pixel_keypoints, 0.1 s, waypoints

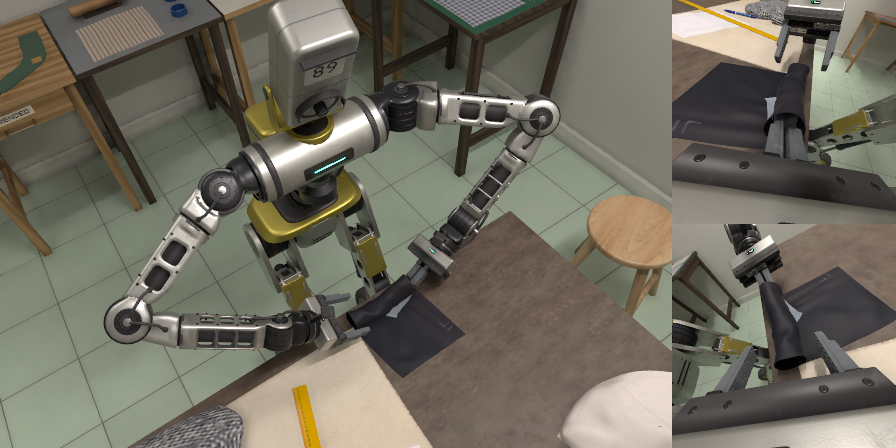R 41 206 1264, 77 -8 63, 46 76 -46, 82. L 167 151 1321, -65 76 3, -62 -56 55, 4. Base. Camera 1952, -8 -61 -79

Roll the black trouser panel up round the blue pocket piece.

R480650516510612518534660512 L601536500566589498571596501 B500500500
